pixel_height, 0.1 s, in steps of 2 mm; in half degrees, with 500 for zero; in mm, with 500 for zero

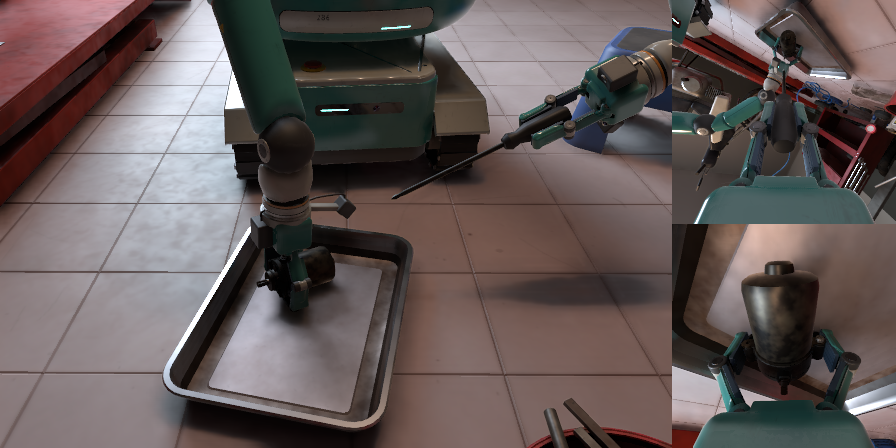R -78 549 606, -6 100 -3, 48 0 -88, 85. L 271 320 667, -89 43 -15, 33 38 -86, 22. Camera 566, 0 58 81, 100 0 0

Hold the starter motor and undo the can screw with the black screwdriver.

R284281011501501499490 L535127123500500500478
